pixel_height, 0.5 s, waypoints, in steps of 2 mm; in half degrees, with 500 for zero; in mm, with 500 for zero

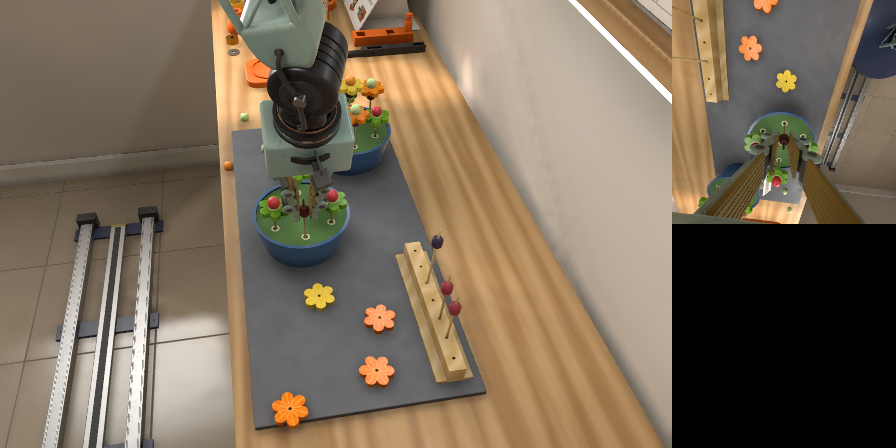R -48 690 725, -6 95 31, -99 0 -17, 17. Camera 1648, 1 71 70, 100 -1 0

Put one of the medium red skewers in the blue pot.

R303205479500500500516
